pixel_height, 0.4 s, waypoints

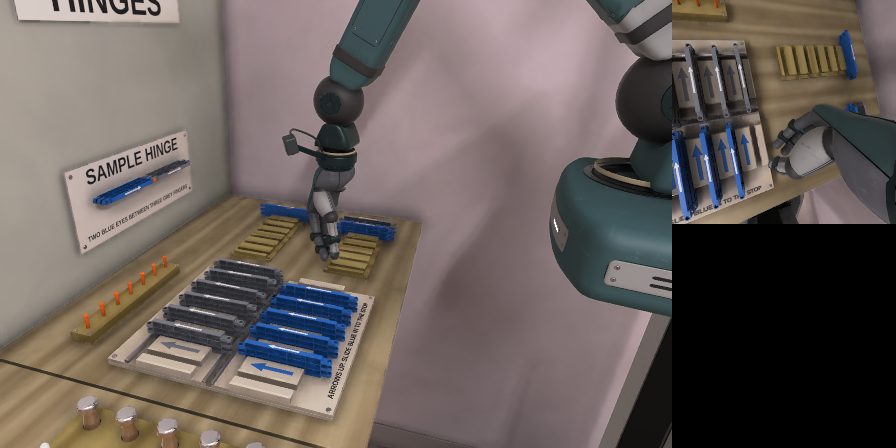R 7 339 648, 21 80 -56, -29 60 75, 13, tips 15 33 124, 24 61 125, 6 61 125. Base. Camera 414, 2 41 91, 100 -4 0

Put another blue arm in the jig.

R339236074500427500501t500500500i500500500m500499500 B500500500
